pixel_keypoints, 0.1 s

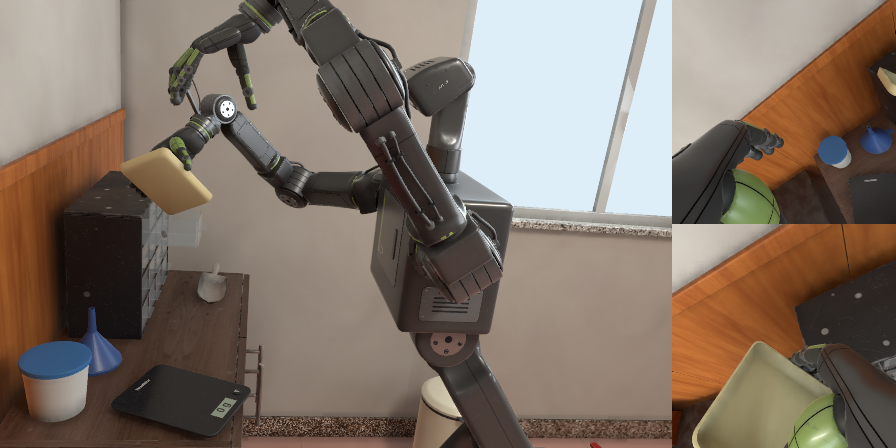R -365 -98 1203, 2 74 -67, -91 28 29, 96, tips 15 -20 119, 21 112 121, 4 108 123, -12 109 120, -28 104 102. L -196 -202 940, -10 95 29, 99 6 15, 96, tips 15 12 123, 21 -106 124, 4 -106 125, -13 -107 122, -28 -104 102. Camera 686, 10 -95 -29

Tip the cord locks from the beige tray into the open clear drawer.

R335380516347411510302441508t495516503i500483505m500492501r500489503 L382198500415318500343309500
